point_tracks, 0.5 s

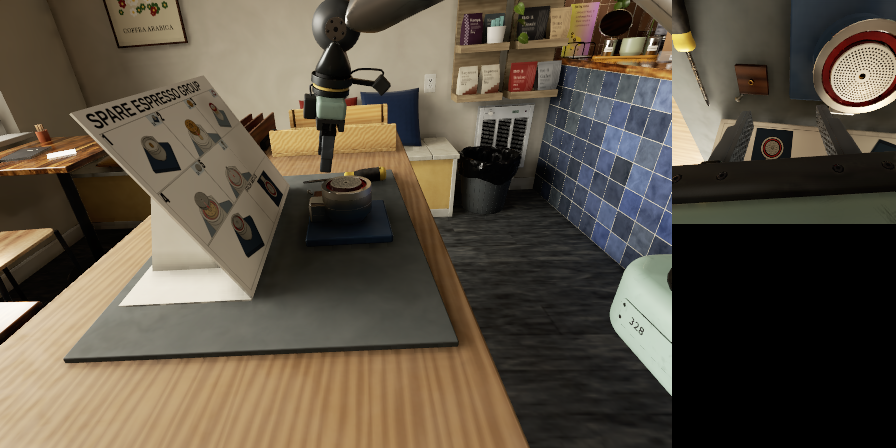R -22 -129 687, -10 81 58, 8 59 -81, 64. Camera 1166, -7 -88 -46
0: (329.5, 92.5, 0.618)
1: (322.5, 147.0, 0.721)
2: (325.0, 166.0, 0.654)

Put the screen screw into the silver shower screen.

0: (316.0, 91.8, 0.655)
1: (300.8, 147.5, 0.744)
2: (330.0, 159.7, 0.698)
